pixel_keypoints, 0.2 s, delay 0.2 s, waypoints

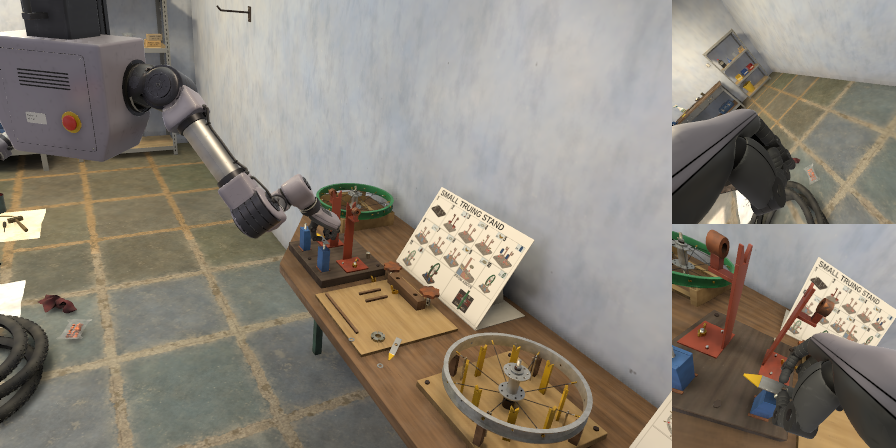R -37 54 1622, -11 85 51, 96 -5 28, 3, tips 15 32 109, 22 57 110, 5 45 63, -12 43 56, -28 41 51. L -948 -253 1791, -6 90 43, 17 43 -89, 0, tips 21 -44 81, 20 -47 125, 5 -44 74, -11 -40 66, -27 -38 60. Base. Camera 871, 6 -90 -42

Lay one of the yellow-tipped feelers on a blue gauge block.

R492477501486526502490526500t504513494i499489494m500500501r500500500l500499501 L224340500229392500230389500t500500500i500499500m500500500r500500500l500501500 B500500500
